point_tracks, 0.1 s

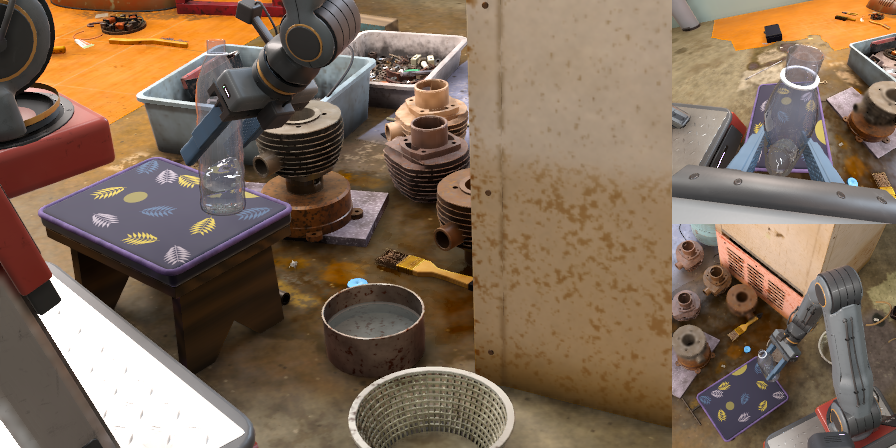R -164 -98 1481, -53 47 70, 72 -18 67, 60. Camera 898, -8 -88 -47
0: (255.1, 99.2, 1.396)
1: (186.7, 153.1, 1.454)
2: (235.0, 145.1, 1.507)

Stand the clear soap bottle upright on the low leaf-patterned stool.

0: (245.8, 90.6, 1.413)
1: (178.7, 144.5, 1.470)
2: (221.0, 130.3, 1.524)
